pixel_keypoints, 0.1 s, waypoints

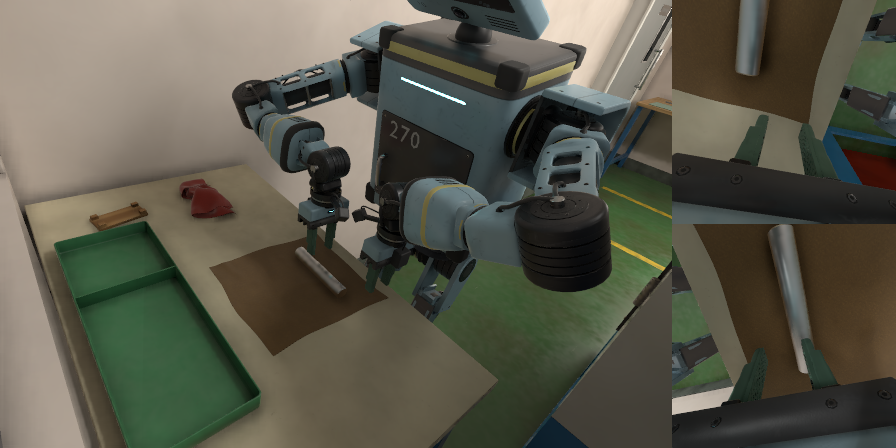R -38 52 928, -11 86 50, -77 25 -59, 41. L 92 127 845, -17 82 54, 77 -23 59, 38. Base. Camera 1465, 15 -82 -55

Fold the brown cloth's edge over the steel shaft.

R490450567492507563475515570 L553518535550575533531588535 B500500500
